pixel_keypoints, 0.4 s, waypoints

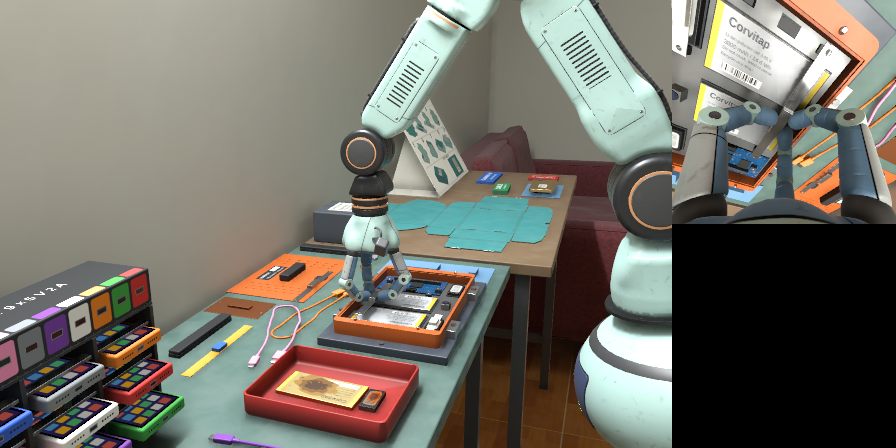R 62 127 1084, 4 97 22, -92 -5 38, 13, tips 0 -16 132, 11 8 131, -11 8 131. Base. Camera 445, -3 -96 -26

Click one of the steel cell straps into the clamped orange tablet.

R535512498541616503531614499t500504498i498497498m501497499 B500500500
